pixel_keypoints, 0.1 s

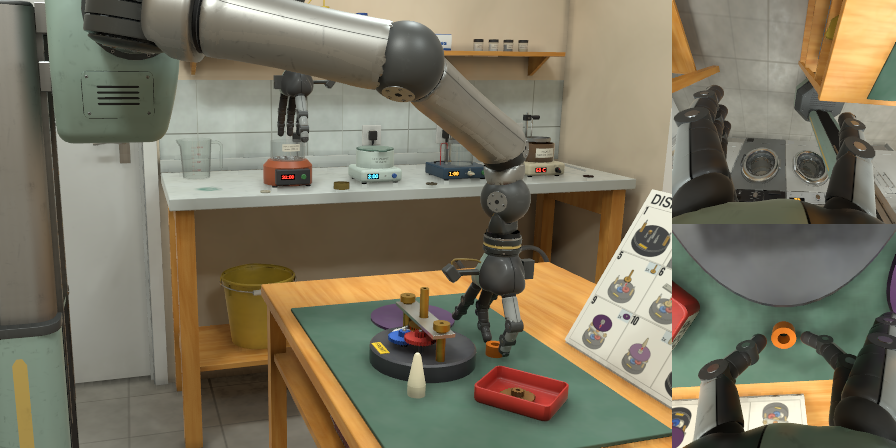R 261 188 1160, -2 98 22, -28 -21 94, 40, tips 0 -30 144, 23 100 132, 0 27 146, -23 102 129. L -92 -215 1664, -1 98 22, 28 21 -94, 126, tips 0 76 145, 23 -74 147, 0 -74 147, -23 -74 147. Base. Camera 1320, 1 -98 -22

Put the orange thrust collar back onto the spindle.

R661571502664684505649668498t500503500i500503497m500495500r500500500 L460285500468366500453358500
